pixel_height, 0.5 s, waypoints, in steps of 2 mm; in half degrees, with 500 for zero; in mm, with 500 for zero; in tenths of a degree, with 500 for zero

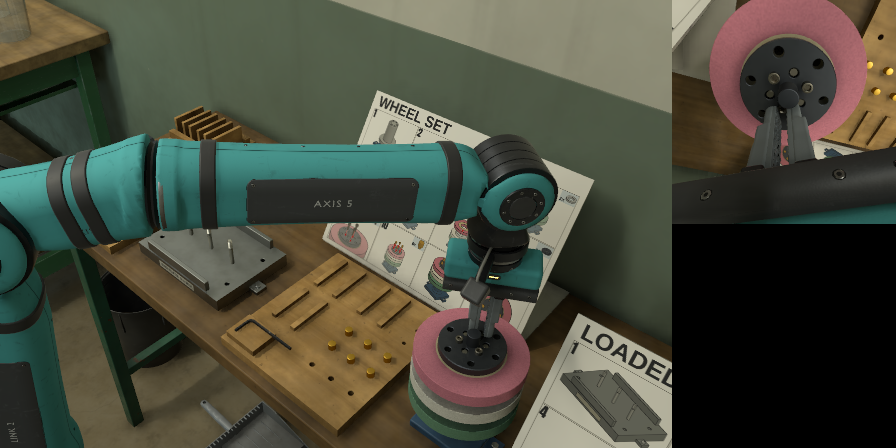R 188 634 585, 1 100 0, -97 1 23, 8. Base. Camera 1644, 0 62 78, 100 0 0

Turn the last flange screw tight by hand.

R483325505501589501492 B500500500
